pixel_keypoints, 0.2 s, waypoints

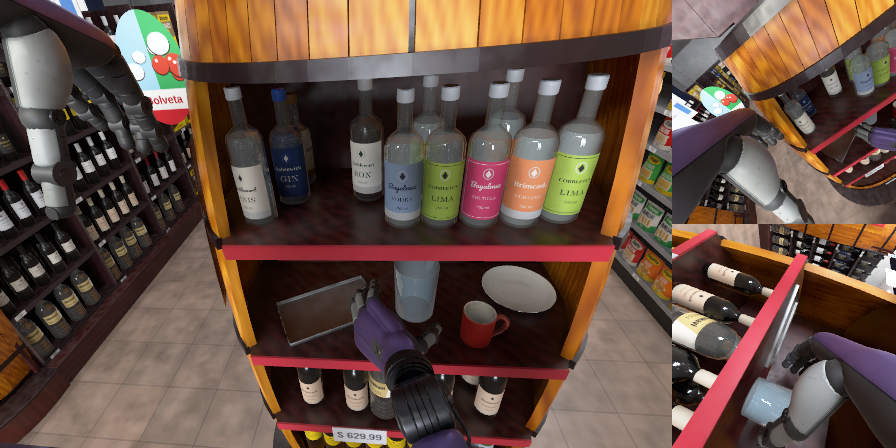R 174 241 894, 54 -18 82, -84 -24 50, 144, tips 27 -3 218, 37 166 219, 7 167 219, -22 167 212, -48 167 187. L -308 -83 477, 7 83 55, -10 55 -83, 168, tips 26 19 216, 37 -182 218, 7 -183 219, -22 -184 213, -49 -181 180. Camera 779, -8 -84 -54

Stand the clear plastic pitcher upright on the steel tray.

R551653527600639529538608525t501500500i500500500m500500500r500500500l499502499 L235271499227459498314374499
